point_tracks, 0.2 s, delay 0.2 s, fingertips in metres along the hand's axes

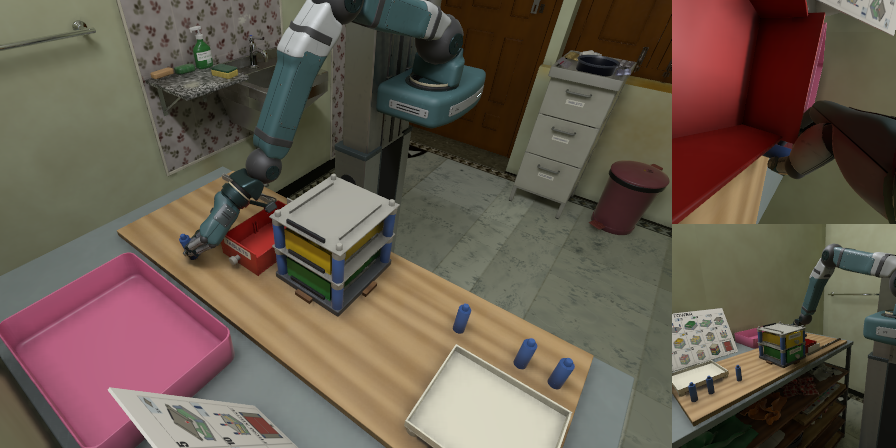R -314 49 877, -77 43 47, -10 65 -75, 11, tips 14 27 124, 15 63 126, 6 44 71. Base. Camera 1486, 2 -78 -63
0: (225.9, 221.5, 0.820)
1: (193.1, 240.5, 0.888)
2: (187.8, 250.5, 0.865)
3 thumb: (0.014, 0.027, 0.124)
4 index: (0.015, 0.063, 0.126)
5 middle: (0.006, 0.044, 0.071)
base: (0.000, 0.000, 0.000)

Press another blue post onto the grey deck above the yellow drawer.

0: (226.0, 221.7, 0.822)
1: (194.8, 237.4, 0.899)
2: (185.9, 254.0, 0.859)
3 thumb: (0.016, 0.012, 0.123)
4 index: (0.015, 0.075, 0.126)
5 middle: (0.006, 0.044, 0.073)
